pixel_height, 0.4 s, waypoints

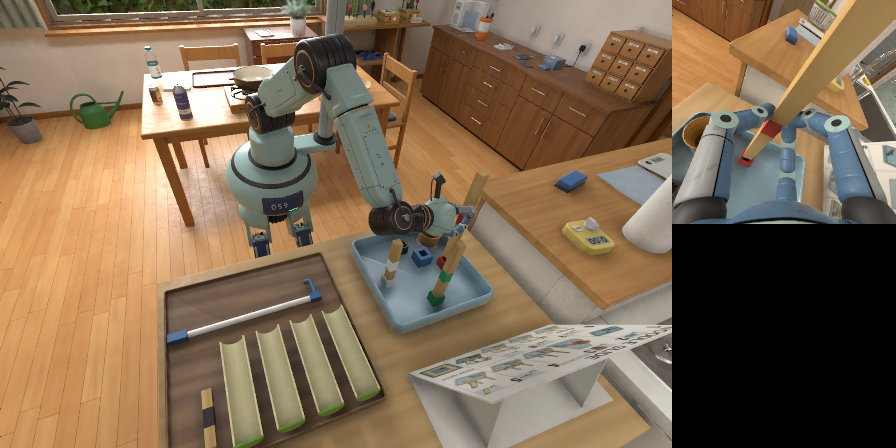R 355 550 617, 85 30 43, 44 3 -90, 13, tips 0 -20 147, 6 10 142, -6 10 142. Base. Camera 773, 3 70 72, 100 -5 0

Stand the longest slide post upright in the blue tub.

R463215219500501500487t500523488i489486489m513485488 B500500500
